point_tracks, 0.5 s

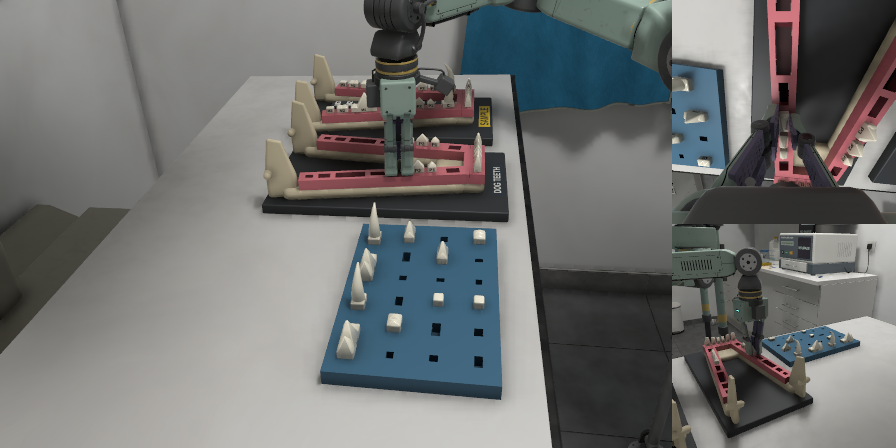R 102 -101 1043, 7 85 52, 6 -52 85, 13. Camera 538, -7 -85 -52
0: (396.3, 89.5, 0.981)
1: (398.2, 165.2, 1.029)
2: (397.6, 156.2, 1.057)

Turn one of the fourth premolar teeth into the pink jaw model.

0: (396.1, 81.2, 0.975)
1: (398.1, 159.0, 1.019)
2: (397.5, 147.9, 1.054)
